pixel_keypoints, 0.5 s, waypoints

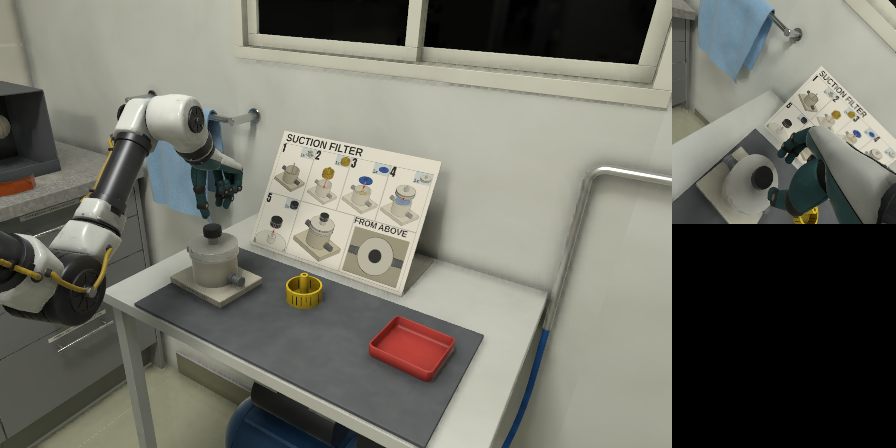R -242 -36 947, -5 91 42, 36 -38 85, 42, tips 15 18 125, 24 75 126, 6 75 125, -10 40 66, -22 39 60. Base. Camera 568, 4 -91 -42

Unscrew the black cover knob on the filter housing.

R370385500358473522393472478t500500500i500499500m500500500r500500499l501500500 B500500500
